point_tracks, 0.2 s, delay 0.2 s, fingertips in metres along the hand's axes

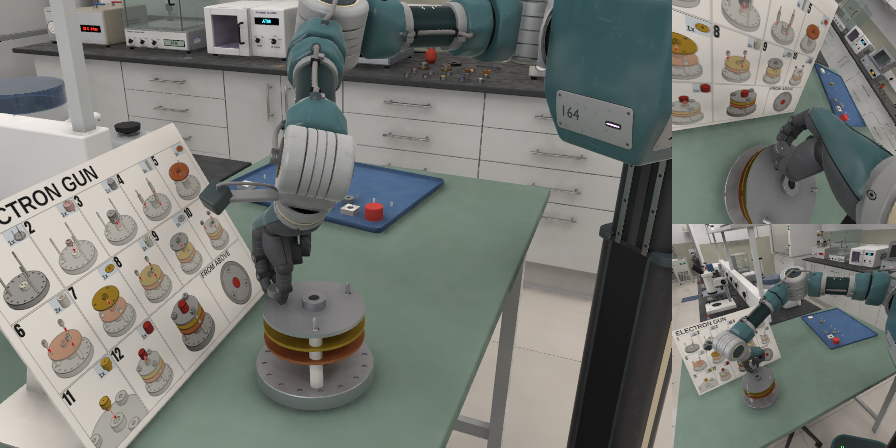R -74 82 812, 1 92 40, -40 -36 84, 20, tips 16 31 123, 23 66 125, 6 66 124, -10 40 64, -21 39 58. Base. Camera 523, -1 -91 -41
0: (271.3, 199.4, 0.764)
1: (281.6, 294.6, 0.795)
2: (271.4, 280.7, 0.828)
3 thumb: (0.016, 0.031, 0.123)
4 index: (0.023, 0.066, 0.125)
5 middle: (0.006, 0.066, 0.124)
6 ring: (-0.010, 0.040, 0.064)
7 little: (-0.021, 0.039, 0.058)
base: (0.000, 0.000, 0.000)

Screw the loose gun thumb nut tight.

0: (270.9, 198.9, 0.764)
1: (283.5, 296.0, 0.791)
2: (269.1, 278.3, 0.833)
3 thumb: (0.014, 0.023, 0.125)
4 index: (0.024, 0.070, 0.126)
5 middle: (0.006, 0.071, 0.126)
6 ring: (-0.010, 0.040, 0.067)
7 little: (-0.021, 0.039, 0.059)
